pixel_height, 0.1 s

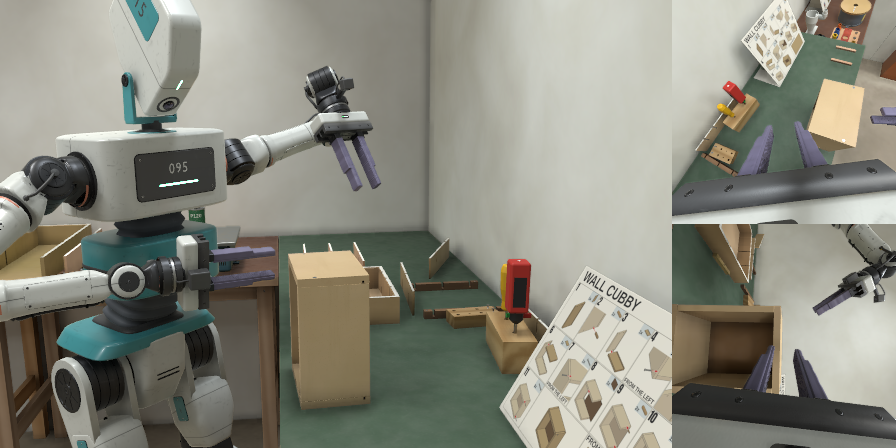R -136 318 1224, 89 2 45, 7 -99 -11, 36. L 59 193 1412, 34 82 -46, -80 0 -60, 40. Base. Camera 577, 0 20 98, 100 2 0

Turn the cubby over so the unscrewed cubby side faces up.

R272266246490496494500 L365182383 B500500500
